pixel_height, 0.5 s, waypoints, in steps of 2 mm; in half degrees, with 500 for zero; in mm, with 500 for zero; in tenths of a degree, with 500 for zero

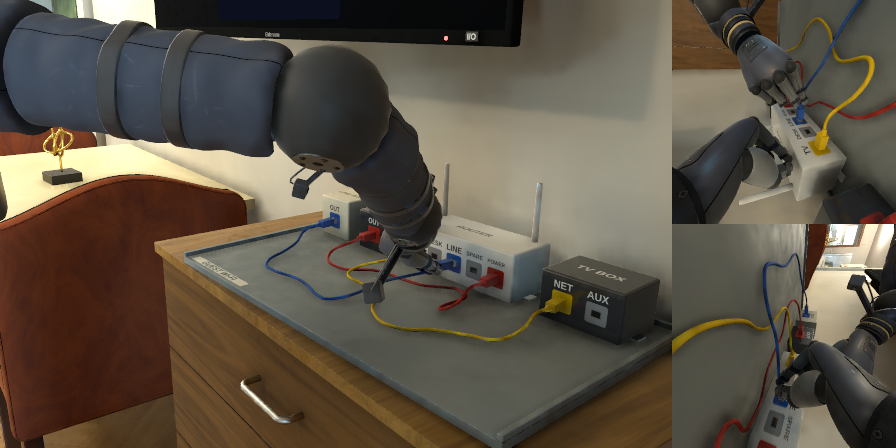R 142 350 929, 62 62 48, -61 0 79, 0, tips 13 40 125, 17 51 126, 7 45 63, -10 43 56, -22 42 51. L 146 297 1029, 67 66 34, -46 2 89, 0, tips 13 -39 123, 17 -50 125, 7 -44 68, -10 -42 60, -21 -40 55. Base. Camera 1247, 0 29 96, 100 0 0

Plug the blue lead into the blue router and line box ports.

R431268447500500500506t503492499i498511499m500498511r500498506l500498507 L423226465500500504500t501498499i501501499m500500500r500500499l501500500
